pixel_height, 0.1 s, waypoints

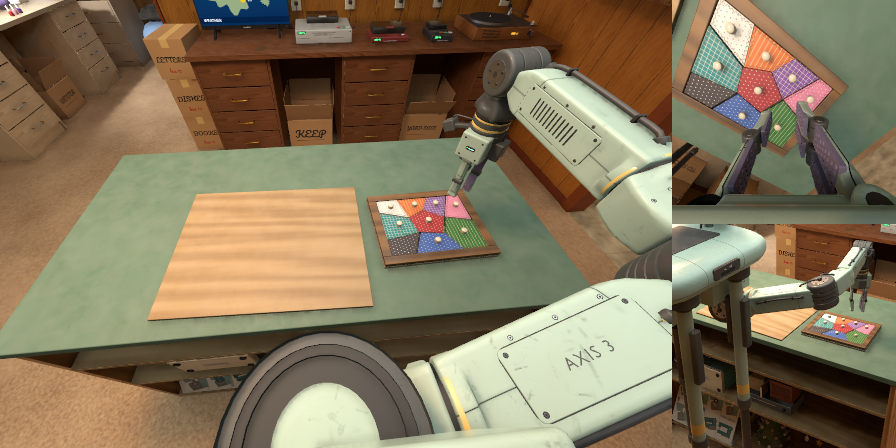R 291 415 455, 1 100 1, 74 -1 67, 30. Base. Head -5 51. Camera 542, 0 78 63, 100 0 0

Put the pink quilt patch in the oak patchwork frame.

R457176173499498501500 B499500500
